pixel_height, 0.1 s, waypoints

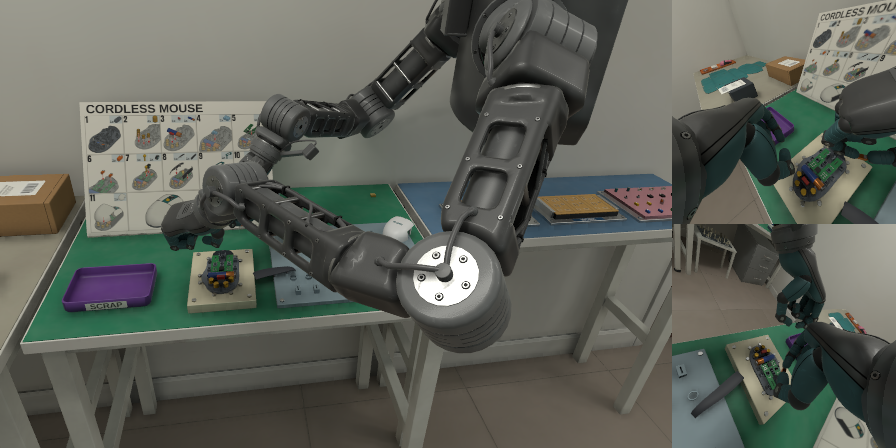R -160 480 811, -7 100 3, -72 -3 -69, 2, tips 18 33 107, 18 57 108, 6 44 66, -10 42 59. L -221 474 728, 3 92 39, 98 5 -18, 5, tips 18 -32 106, 18 -61 108, 6 -44 74, -10 -40 66. Base. Camera 587, 2 50 87, 100 -5 0

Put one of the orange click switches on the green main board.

R230228097504470497498t500503498i501496498m500500500r500499501 L199243113500500500501t499500500i500500500m500500500r500500500 B500500500
